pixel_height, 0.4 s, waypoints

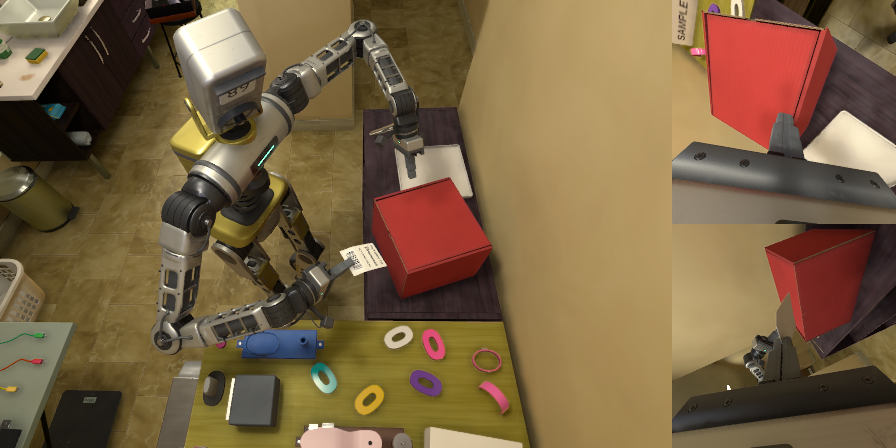R -14 829 396, 73 24 64, -26 96 -6, 0. L 178 850 695, 18 88 -44, -25 47 85, 0. Base. Camera 1113, -5 85 53, 100 5 0

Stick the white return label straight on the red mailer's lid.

R380240292493502509499 L411173263500500500500 B500500500
